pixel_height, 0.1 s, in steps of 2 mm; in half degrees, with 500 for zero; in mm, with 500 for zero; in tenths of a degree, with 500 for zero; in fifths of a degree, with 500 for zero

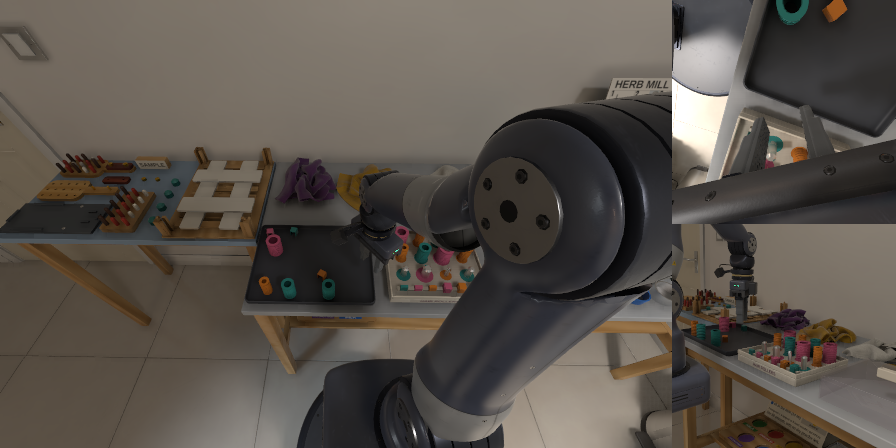R 84 559 351, 1 100 0, -62 1 78, 35. Base. Head 0 50. Camera 1472, 0 77 64, 100 0 0

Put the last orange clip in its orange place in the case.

R351258456500481501500 B500500500
